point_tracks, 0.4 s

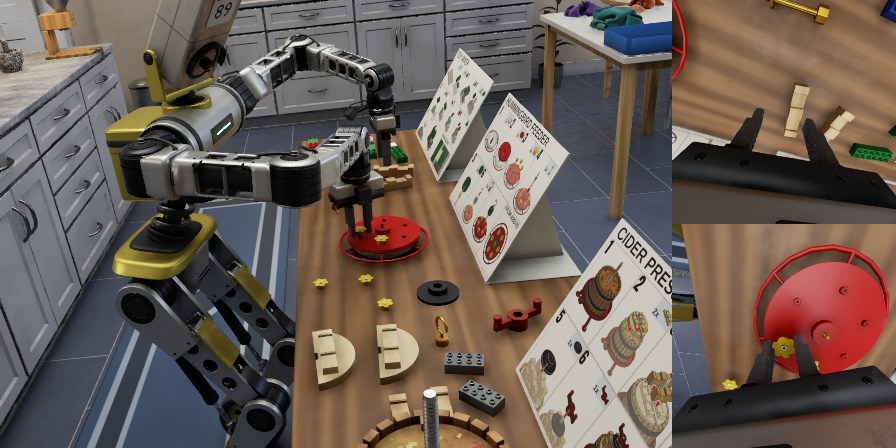R 53 11 1472, 9 89 44, 91 -25 32, 27. L 126 -174 1724, 10 89 44, -15 -42 89, 55. Base. Camera 1506, -10 -89 -44
0: (354.6, 178.1, 1.419)
1: (349.3, 230.7, 1.464)
2: (368.5, 225.2, 1.479)
10: (380.2, 111.4, 1.671)
11: (380.4, 151.3, 1.758)
12: (386.6, 160.9, 1.691)
base: (0.000, 0.000, 0.000)

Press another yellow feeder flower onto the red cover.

0: (355.1, 184.0, 1.425)
1: (355.3, 234.6, 1.475)
2: (363.5, 232.2, 1.481)
10: (380.1, 111.5, 1.672)
11: (380.4, 151.3, 1.758)
12: (386.6, 161.0, 1.691)
